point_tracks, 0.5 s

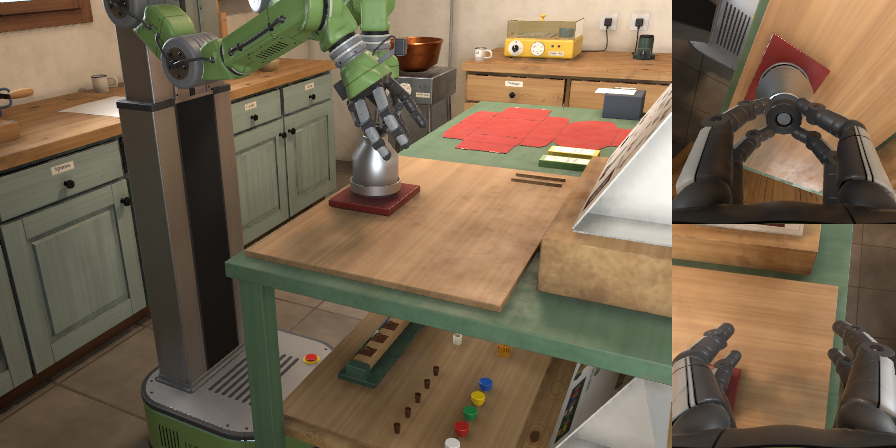R 112 -146 1066, 56 82 13, -33 37 -87, 110, tips 19 -63 146, 18 63 147, -18 63 147, -18 -63 147. L 79 -200 1301, 2 93 37, 100 -2 -2, 23, tips 19 19 145, 18 -20 145, -18 -18 146, -18 17 145. Base. Camera 481, -3 -93 -38
0: (362.2, 73.5, 1.050)
1: (411.1, 125.7, 1.123)
2: (392.5, 145.2, 1.010)
3: (0.019, -0.063, 0.146)
4: (0.018, 0.063, 0.147)
5: (-0.018, 0.063, 0.147)
6: (-0.018, -0.063, 0.147)
10: (374.1, 63.5, 1.257)
11: (384.8, 123.7, 1.301)
12: (363.4, 124.2, 1.302)
13: (0.019, 0.019, 0.145)
14: (0.018, -0.020, 0.145)
15: (-0.018, -0.018, 0.146)
16: (-0.018, 0.017, 0.145)
base: (0.000, 0.000, 0.000)

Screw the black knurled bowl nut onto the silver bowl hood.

0: (362.6, 73.4, 1.050)
1: (411.4, 125.7, 1.123)
2: (392.7, 145.1, 1.010)
6: (-0.018, -0.064, 0.147)
10: (374.2, 64.7, 1.260)
11: (377.0, 126.5, 1.293)
12: (371.6, 123.4, 1.318)
13: (0.019, 0.011, 0.143)
14: (0.018, -0.006, 0.140)
15: (-0.018, -0.008, 0.142)
16: (-0.018, 0.008, 0.142)
